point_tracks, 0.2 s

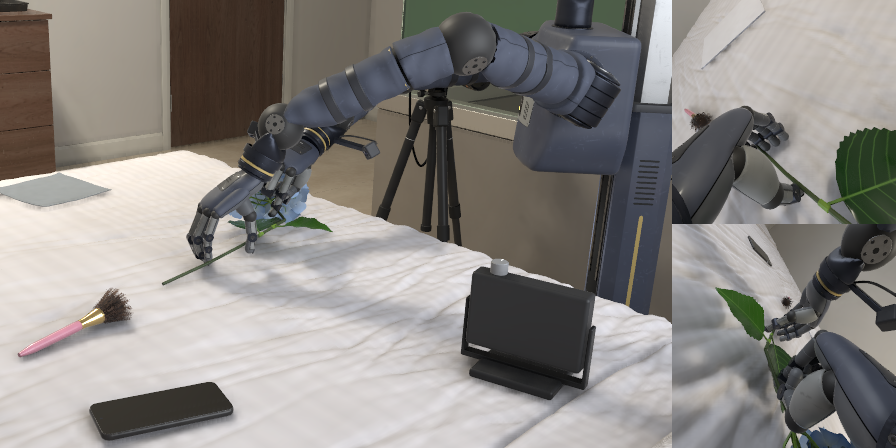R -111 -25 1634, -44 89 12, -33 -4 -94, 0, tips 21 44 80, 17 47 124, 6 43 74, -10 40 66, -23 39 60. L -178 41 1511, 6 94 35, 95 -16 27, 57, tips 14 -10 124, 21 -82 125, 4 -82 125, -12 -82 122, -27 -84 109. Camera 547, 5 -95 -31
0: (301.9, 147.8, 1.620)
1: (274.3, 209.3, 1.643)
2: (269.8, 208.7, 1.625)
3: (0.021, 0.044, 0.080)
4: (0.017, 0.047, 0.124)
5: (0.006, 0.043, 0.074)
6: (-0.010, 0.040, 0.066)
7: (-0.023, 0.039, 0.060)
10: (218.0, 178.3, 1.469)
11: (248.9, 244.4, 1.521)
12: (202.7, 252.5, 1.500)
13: (0.014, -0.010, 0.124)
14: (0.021, -0.082, 0.125)
15: (0.004, -0.082, 0.125)
16: (-0.012, -0.082, 0.122)
17: (-0.027, -0.084, 0.109)

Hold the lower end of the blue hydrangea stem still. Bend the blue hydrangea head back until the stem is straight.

0: (301.4, 146.9, 1.619)
1: (277.3, 209.6, 1.645)
2: (272.3, 209.2, 1.627)
3: (0.022, 0.044, 0.080)
4: (0.017, 0.048, 0.125)
5: (0.006, 0.044, 0.074)
7: (-0.022, 0.039, 0.059)
10: (218.5, 178.4, 1.469)
11: (248.3, 244.6, 1.522)
12: (203.1, 252.5, 1.500)
13: (0.015, -0.011, 0.124)
14: (0.021, -0.082, 0.126)
